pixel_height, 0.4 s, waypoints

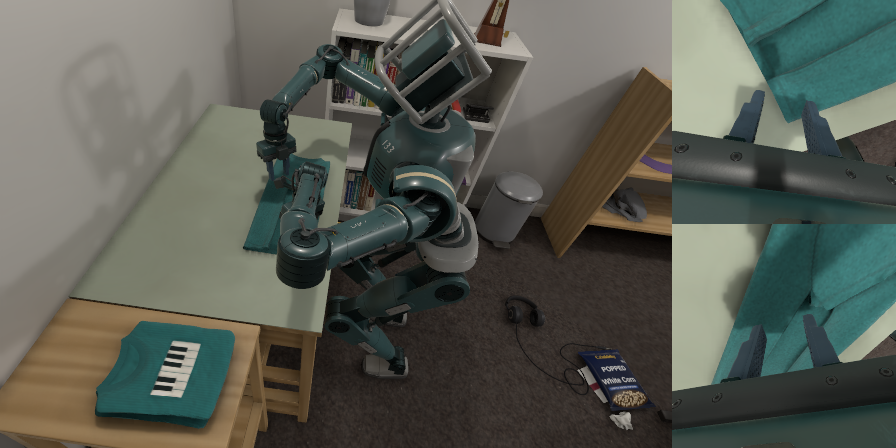R -114 738 949, 6 100 -4, 82 -3 58, 42. L -42 753 702, -17 98 0, 72 13 68, 42. Base. Camera 826, 7 71 71, 100 -9 0

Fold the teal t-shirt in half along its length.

R260199074496444497500 L301238054510448497500 B500500500
